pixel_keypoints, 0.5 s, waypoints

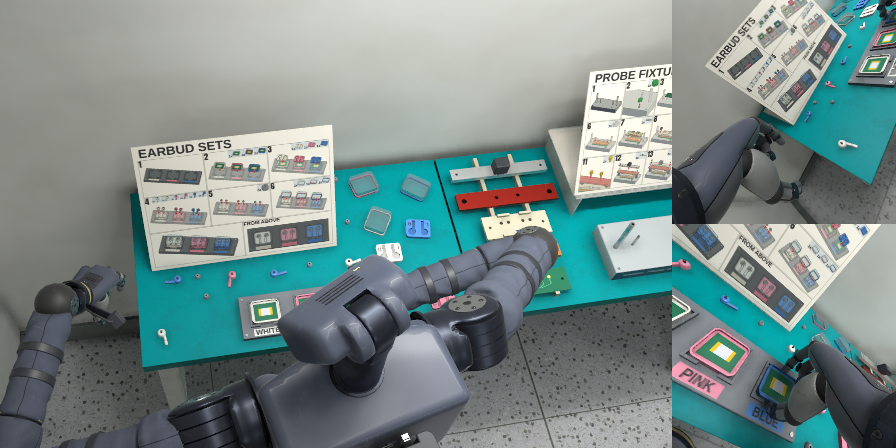R 43 159 1811, -7 50 86, -18 -86 48, 32, tips 15 13 125, 15 75 125, 6 45 63, -10 43 56, -22 42 51. L -451 158 1652, -7 50 86, -33 80 -50, 40, tips 15 -9 124, 15 -85 125, 6 -43 74, -10 -40 66, -21 -39 60. Base. Camera 1659, 7 -51 -86

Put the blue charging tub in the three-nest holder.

R524566495522621495516585497t500495500i500505500m500500500r500500500l500500500 L265576500268637499284595501t500500500i500501500m500500500r500500500l500500500 B500500500
